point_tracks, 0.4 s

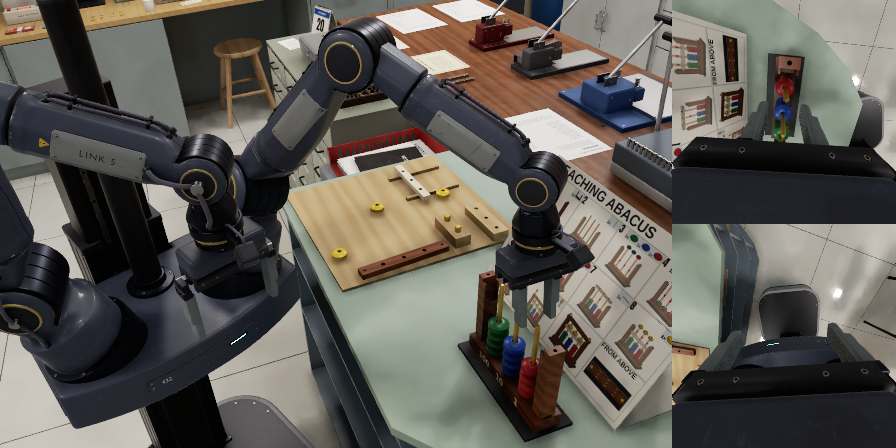R -141 117 863, 8 82 57, -77 41 -48, 110. L 307 138 942, 13 88 45, -94 25 -21, 40. Base. Camera 1613, -9 -82 -57
0: (218.8, 237.3, 0.795)
1: (272.8, 284.5, 0.895)
2: (194.3, 328.7, 0.832)
10: (535.8, 245.2, 0.887)
11: (517.0, 318.1, 0.935)
12: (551.1, 307.2, 0.948)
base: (0.000, 0.000, 0.000)

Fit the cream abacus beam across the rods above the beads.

0: (218.7, 237.0, 0.795)
1: (272.8, 284.3, 0.895)
2: (194.4, 328.5, 0.832)
10: (515.4, 196.8, 0.936)
11: (497.5, 267.8, 0.986)
12: (529.9, 258.0, 1.000)
